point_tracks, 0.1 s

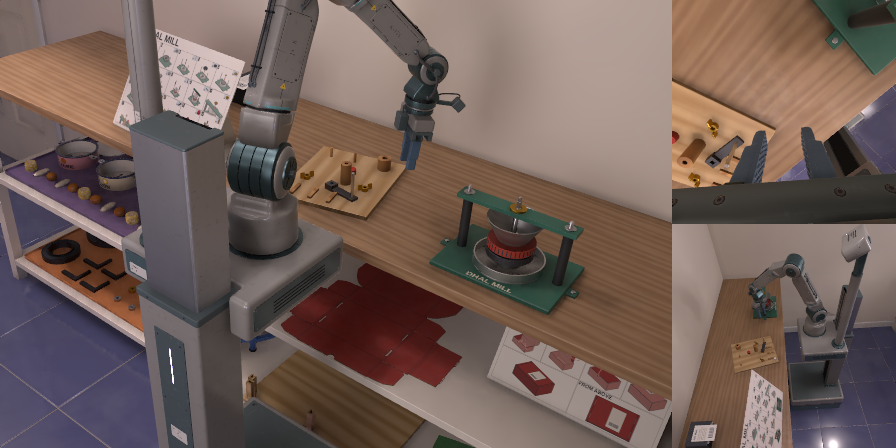R 164 -146 1662, -14 85 50, 19 52 -83, 35. Base. Camera 929, 4 -84 -53
0: (417.4, 109.9, 1.602)
1: (403.8, 153.6, 1.685)
2: (410.4, 164.4, 1.640)
base: (0.000, 0.000, 0.000)

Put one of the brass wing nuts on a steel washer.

0: (397.7, 109.3, 1.639)
1: (383.9, 152.3, 1.721)
2: (390.6, 162.7, 1.676)
